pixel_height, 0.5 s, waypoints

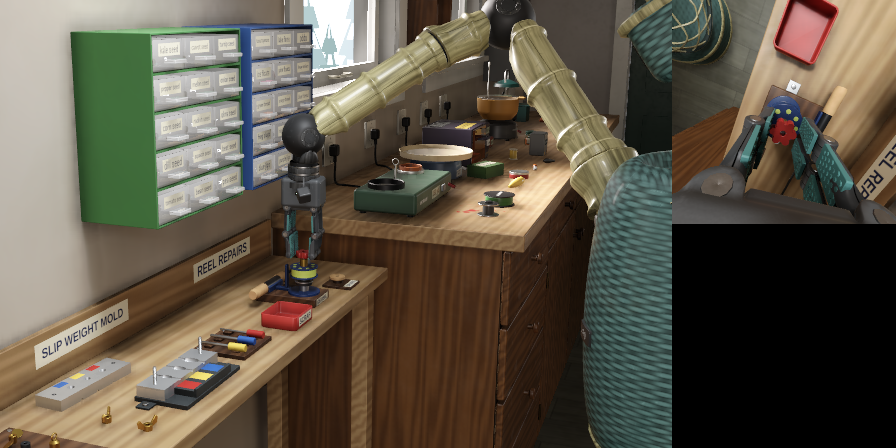R -64 492 1848, -1 100 0, -97 -1 25, 35. Camera 606, 0 23 97, 100 -1 0

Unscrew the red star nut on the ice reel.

R303246115500562500509
